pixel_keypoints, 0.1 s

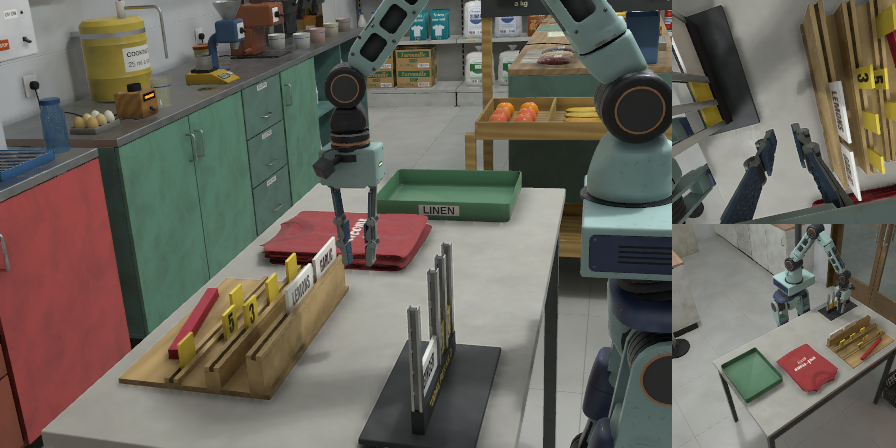R 38 46 1386, 8 95 31, -95 -3 32, 28. Base. Camera 1498, -7 -94 -33

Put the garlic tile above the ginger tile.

R505424534523524534497522533
